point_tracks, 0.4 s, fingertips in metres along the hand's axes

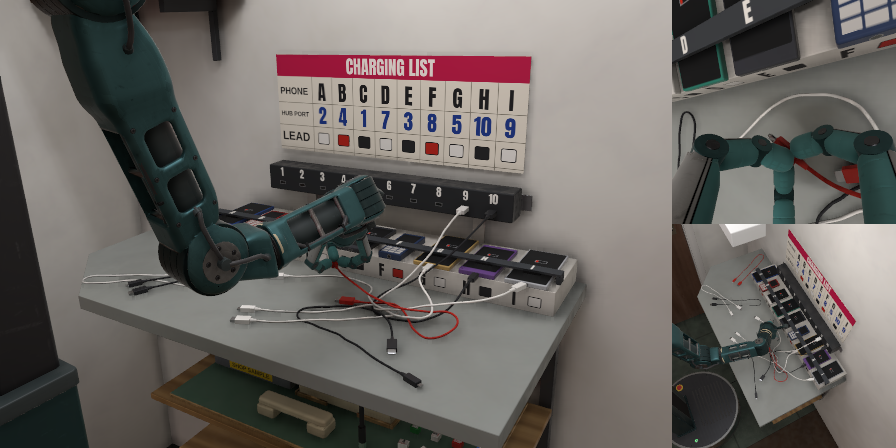R -5 71 1141, -10 68 73, 24 72 -65, 4, tips 0 0 130, 13 8 136, -13 8 136. Base. Camera 491, -3 -94 -33
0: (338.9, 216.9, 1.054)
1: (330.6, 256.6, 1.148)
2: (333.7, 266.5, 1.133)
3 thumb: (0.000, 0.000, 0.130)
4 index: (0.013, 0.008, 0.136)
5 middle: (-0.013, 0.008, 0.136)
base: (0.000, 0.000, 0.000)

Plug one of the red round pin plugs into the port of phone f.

0: (345.9, 215.4, 1.053)
1: (352.0, 255.1, 1.148)
2: (351.0, 263.5, 1.135)
3 thumb: (0.000, -0.001, 0.130)
4 index: (0.000, 0.000, 0.126)
5 middle: (0.000, 0.000, 0.126)
